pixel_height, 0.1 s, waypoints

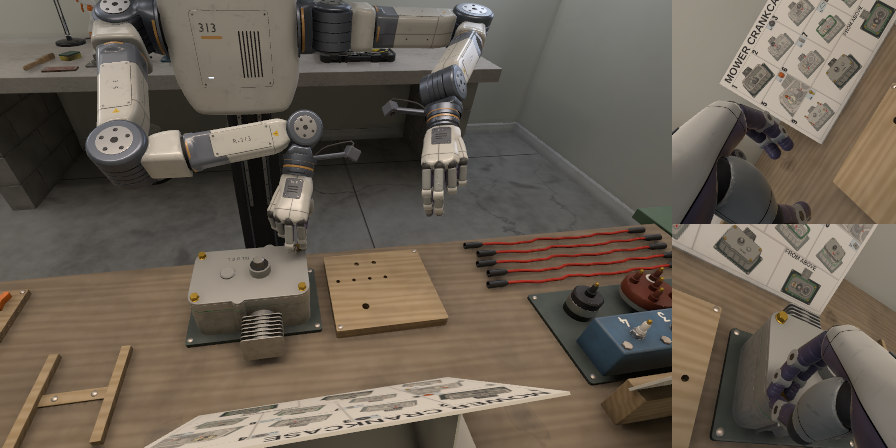R -59 490 533, 0 100 -4, -18 -4 -98, 0, tips 15 42 121, 23 51 123, 6 59 124, -10 43 56, -22 41 51. L 197 387 541, 15 94 -30, 29 25 92, 50, tips 15 -15 124, 24 -79 126, 6 -79 125, -10 -40 66, -21 -39 60. Base. Camera 604, 2 63 77, 100 -3 0

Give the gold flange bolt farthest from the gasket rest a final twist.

R297246106500501501517t499488503i501512502m500504501r500497509l501498506 L434202217500500500501t500500500i500500500m500499500r500500499l500500500 B500500500
